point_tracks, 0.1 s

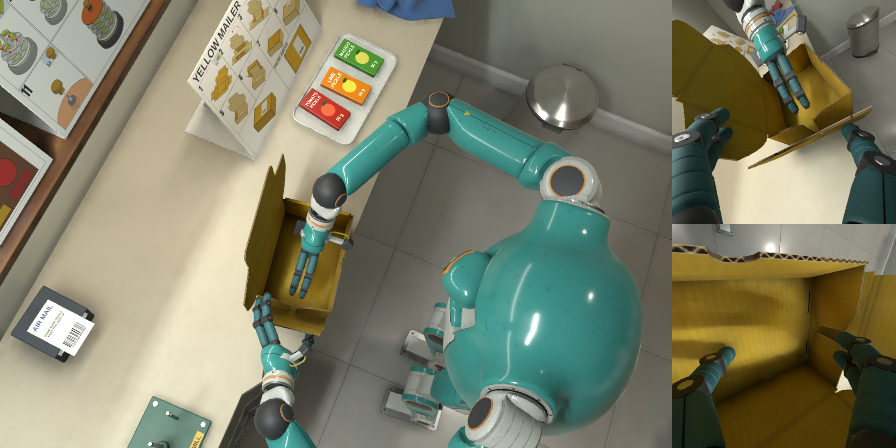R -74 106 1571, -26 74 62, -13 61 -78, 111, tips 0 -64 145, 12 65 147, -12 64 147. L -104 196 1438, 3 -68 74, 65 58 50, 123, tips 0 74 144, 12 -67 147, -12 -67 147. Base. Camera 2390, 9 -33 -94
0: (315.3, 231.0, 1.497)
1: (307.0, 251.3, 1.623)
2: (297.2, 289.8, 1.520)
3: (0.000, -0.064, 0.145)
4: (0.012, 0.065, 0.147)
5: (-0.012, 0.064, 0.147)
10: (279.3, 365.9, 1.350)
11: (307.8, 335.1, 1.474)
12: (260.4, 299.8, 1.402)
13: (0.000, 0.074, 0.144)
14: (0.012, -0.067, 0.147)
15: (-0.012, -0.067, 0.147)
base: (0.000, 0.000, 0.000)

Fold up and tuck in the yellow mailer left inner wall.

0: (316.4, 230.7, 1.517)
1: (306.4, 258.2, 1.628)
2: (299.2, 286.2, 1.540)
3: (0.000, -0.046, 0.148)
4: (0.012, 0.052, 0.149)
5: (-0.012, 0.052, 0.149)
10: (280.1, 362.6, 1.354)
11: (305.8, 327.4, 1.473)
12: (259.4, 298.8, 1.405)
13: (0.000, 0.063, 0.147)
14: (0.012, -0.063, 0.147)
15: (-0.012, -0.064, 0.147)
